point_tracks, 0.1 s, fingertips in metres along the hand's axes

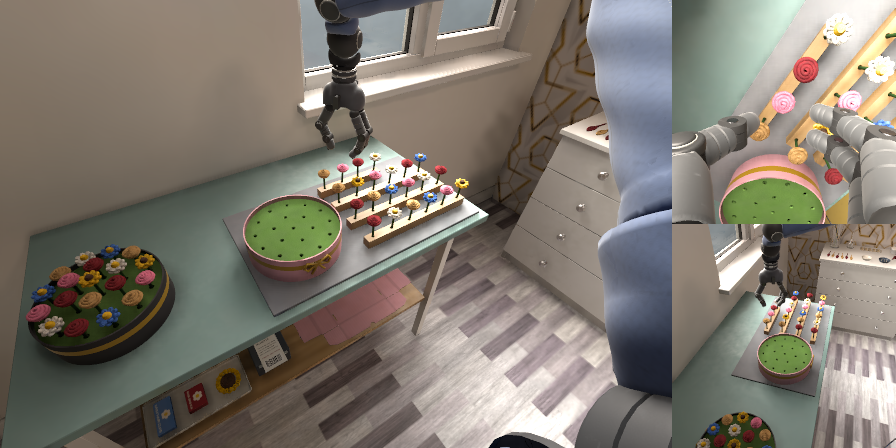R 19 -219 875, 0 73 68, 90 29 -32, 52, tips 0 -38 177, 15 36 178, -15 36 178. Base. Camera 595, 0 -73 -68
0: (342.6, 101.7, 0.793)
1: (330.4, 141.8, 0.887)
2: (353.7, 147.4, 0.864)
3 thumb: (0.000, -0.038, 0.177)
4 index: (0.015, 0.036, 0.178)
5 middle: (-0.015, 0.036, 0.178)
base: (0.000, 0.000, 0.000)

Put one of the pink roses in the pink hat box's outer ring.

0: (342.4, 105.2, 0.801)
1: (330.3, 144.6, 0.894)
2: (353.4, 150.2, 0.871)
